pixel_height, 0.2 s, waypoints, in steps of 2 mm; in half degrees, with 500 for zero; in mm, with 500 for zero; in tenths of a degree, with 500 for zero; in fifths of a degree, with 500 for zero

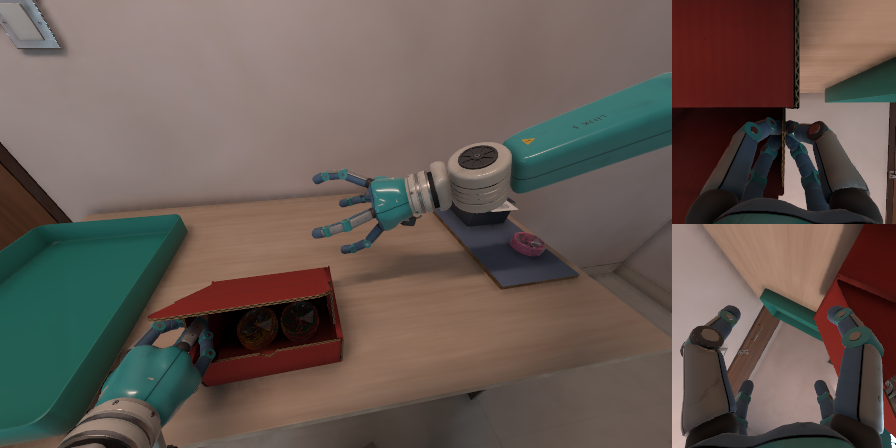R -3 222 309, -89 42 20, -30 -21 -93, 117, tips 0 -66 123, 65 0 123, 0 65 123, -65 0 123. L -201 310 161, -13 41 90, -66 64 -39, 3, tips 0 8 123, 8 0 123, 0 -8 123, -8 0 123. Base. Head -23 38. Camera 1199, 0 61 79, 100 0 0

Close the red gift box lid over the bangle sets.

R318214487505483495509t500493500i508500500m500508500r492500500 L194326444500500500497t500490494i488502493m499513493r511502494 B500500500
